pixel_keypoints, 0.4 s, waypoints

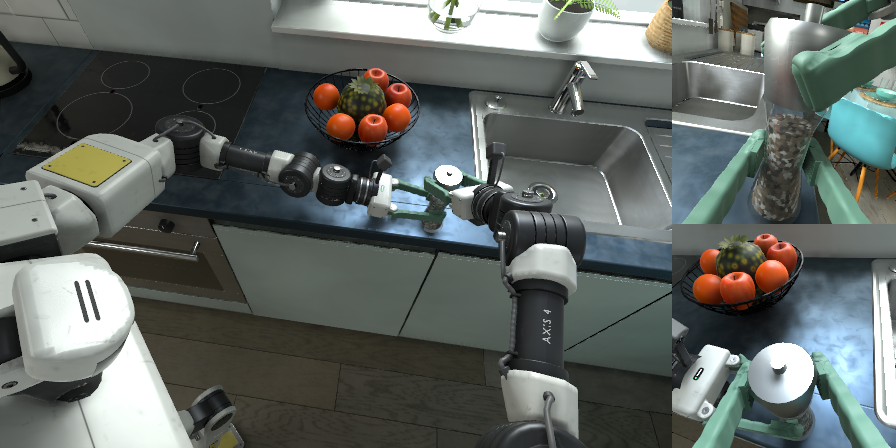R 233 -91 810, -21 -35 91, 97 -20 15, 55. L 237 -39 880, 98 20 6, -13 82 -56, 35. Camera 769, 1 -56 -83

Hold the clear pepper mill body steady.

R623462499593434509623436493 L551458499601479511600469489
